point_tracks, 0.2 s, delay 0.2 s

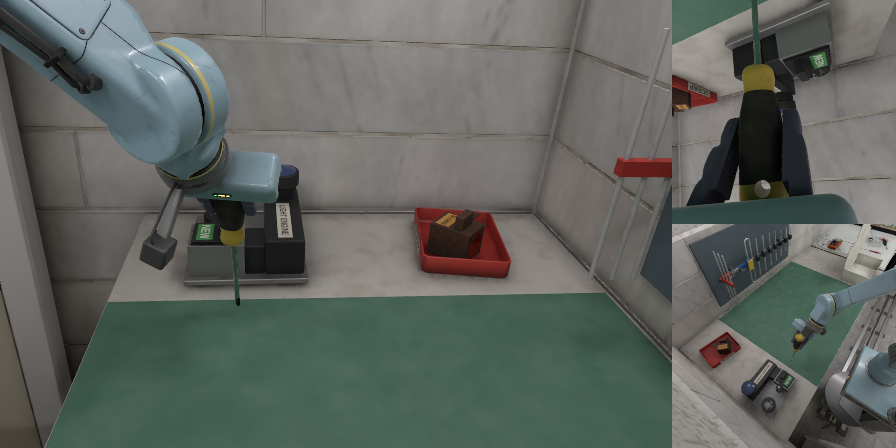R -133 -24 620, 1 38 92, -100 -8 5, 33. Base. Camera 433, 5 -89 -45
0: (186.6, 146.5, 0.509)
1: (238.2, 203.2, 0.619)
2: (191.2, 199.7, 0.622)
base: (0.000, 0.000, 0.000)

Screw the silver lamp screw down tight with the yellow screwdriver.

0: (186.2, 160.9, 0.515)
1: (232.9, 214.0, 0.625)
2: (195.3, 211.1, 0.627)
